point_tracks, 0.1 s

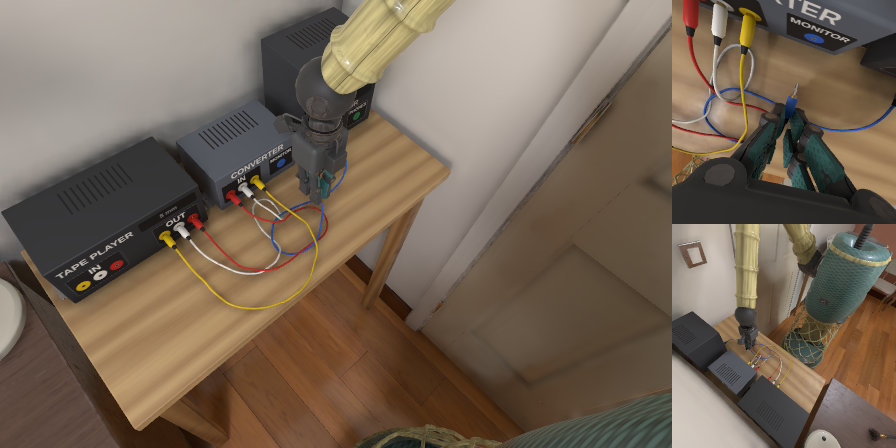R -40 -68 783, -11 54 84, 71 -55 45, 10. Camera 679, 9 -53 -84
0: (318.9, 142.3, 0.682)
1: (307.9, 191.0, 0.776)
2: (319.6, 182.9, 0.789)

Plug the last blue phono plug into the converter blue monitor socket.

0: (314.9, 141.7, 0.692)
1: (305.4, 188.7, 0.787)
2: (315.4, 182.0, 0.798)
